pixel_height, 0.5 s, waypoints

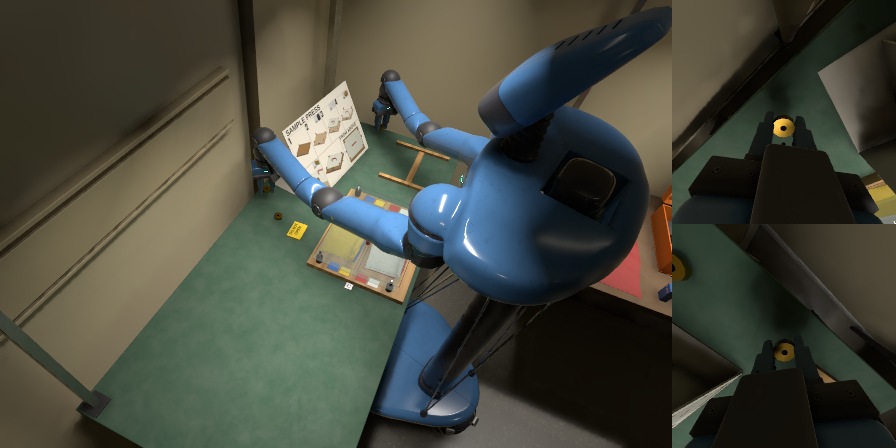R 295 1040 1487, 0 100 0, 89 0 46, 29. L -157 1040 1048, 0 100 0, 97 0 25, 29. Base. Camera 1069, 7 75 65, 100 -9 0

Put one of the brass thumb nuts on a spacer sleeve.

R380123039500500500471 L265186039500500500471 B500500500
